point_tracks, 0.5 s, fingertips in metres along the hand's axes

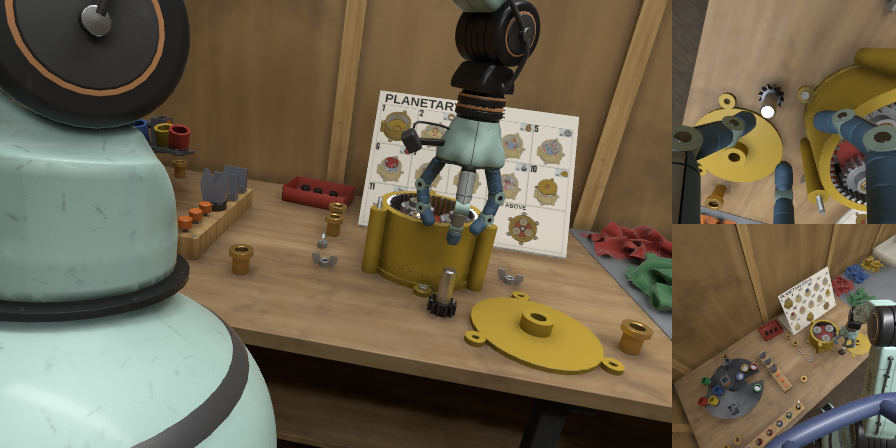R 165 2 655, -12 93 35, 21 -32 92, 58, tips 0 -36 147, 33 19 147, -32 18 147. Base. Camera 342, 12 -93 -35
0: (471.5, 139.4, 0.613)
1: (453.0, 233.8, 0.619)
2: (451.9, 215.7, 0.691)
3 thumb: (0.000, -0.036, 0.147)
4 index: (0.033, 0.019, 0.147)
5 middle: (-0.032, 0.018, 0.147)
base: (0.000, 0.000, 0.000)

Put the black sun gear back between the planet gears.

0: (472.5, 160.0, 0.605)
1: (451.4, 252.5, 0.620)
2: (454.4, 237.2, 0.674)
3 thumb: (0.000, -0.028, 0.147)
4 index: (0.024, 0.014, 0.147)
5 middle: (-0.024, 0.014, 0.147)
